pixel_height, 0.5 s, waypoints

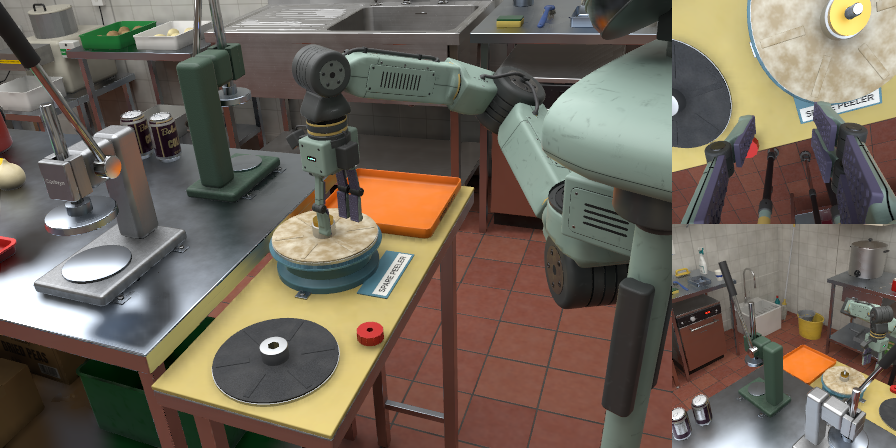R -47 511 963, 0 100 -1, 65 1 76, 52. Camera 670, -5 48 88, 100 10 0

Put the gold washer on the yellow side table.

R320196146501500500500
